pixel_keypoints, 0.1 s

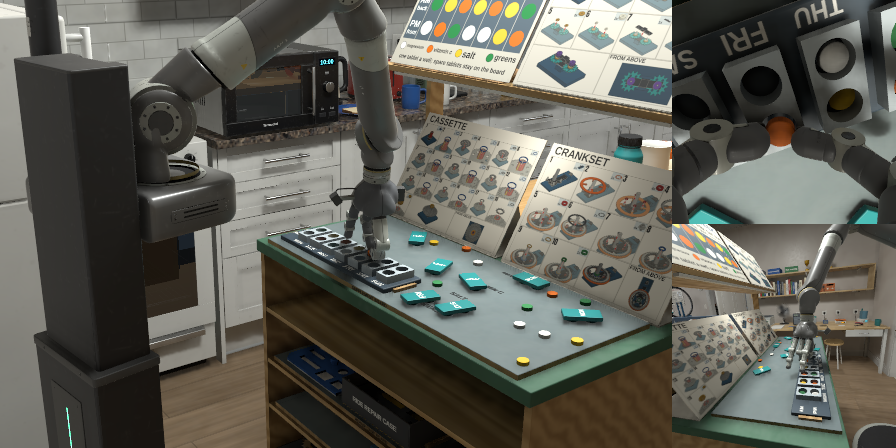R 82 60 1870, -3 90 44, -23 -44 87, 13, tips 0 -22 158, 30 101 173, 0 15 160, -30 100 174. Base. Camera 702, 0 -95 -32

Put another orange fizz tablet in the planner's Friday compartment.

R538466500536541503534535497t500502500i500500500m500497499r500500500 B500500500
